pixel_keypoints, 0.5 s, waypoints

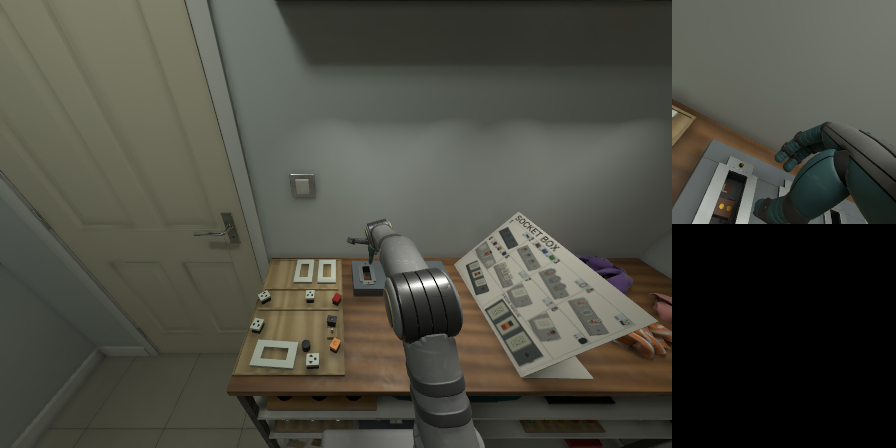R 131 116 804, -6 81 58, 35 -53 77, 41, tips 13 13 105, 20 66 106, 5 66 105. Base. Camera 677, 0 -82 -57

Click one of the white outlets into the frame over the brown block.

R501534393502589386492567398t500499500i500500500m500501500 B500500500
